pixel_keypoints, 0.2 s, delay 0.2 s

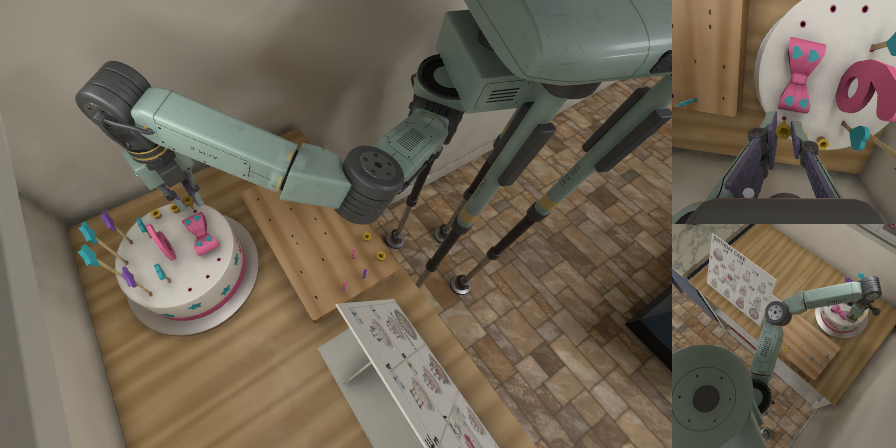R -294 -50 666, -1 48 88, -74 59 -33, 17. Base. Camera 1591, 1 -47 -88

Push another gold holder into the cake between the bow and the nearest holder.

R326407518359457513346470517 B500500500
